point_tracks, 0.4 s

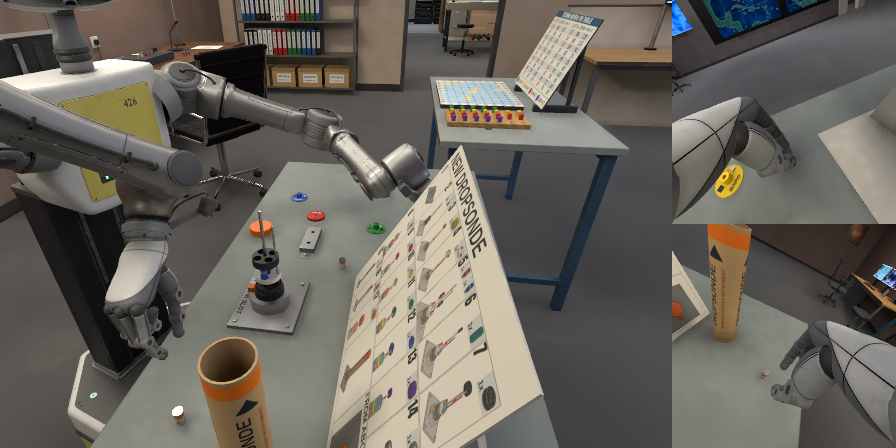R -243 169 587, 20 87 44, -25 48 -84, 14, tips 15 29 134, 17 72 135, 7 47 80, -11 43 71. L 252 76 904, -1 97 23, -99 -4 16, 3, tips 16 -37 135, 17 -66 136, 7 -47 80, -11 -43 71. Base. Camera 566, -1 -86 -52
0: (133.2, 271.5, 0.534)
1: (175.0, 330.7, 0.602)
2: (161.1, 347.7, 0.573)
3: (0.015, 0.029, 0.134)
4: (0.017, 0.072, 0.135)
5: (0.007, 0.047, 0.080)
6: (-0.011, 0.043, 0.071)
10: (451.4, 204.4, 0.876)
11: (442.3, 256.8, 0.906)
12: (452.7, 257.4, 0.902)
13: (0.016, -0.037, 0.135)
14: (0.017, -0.066, 0.136)
15: (0.007, -0.047, 0.080)
16: (-0.011, -0.043, 0.071)
base: (0.000, 0.000, 0.000)

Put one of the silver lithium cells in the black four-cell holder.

0: (113.4, 305.1, 0.506)
1: (157.5, 362.2, 0.576)
2: (142.7, 383.0, 0.545)
3: (0.015, 0.028, 0.134)
4: (0.016, 0.073, 0.135)
5: (0.007, 0.046, 0.080)
10: (451.3, 204.7, 0.876)
11: (442.7, 257.1, 0.905)
12: (452.1, 257.6, 0.902)
13: (0.017, -0.053, 0.129)
14: (0.019, -0.051, 0.130)
15: (0.007, -0.047, 0.075)
16: (-0.011, -0.043, 0.066)
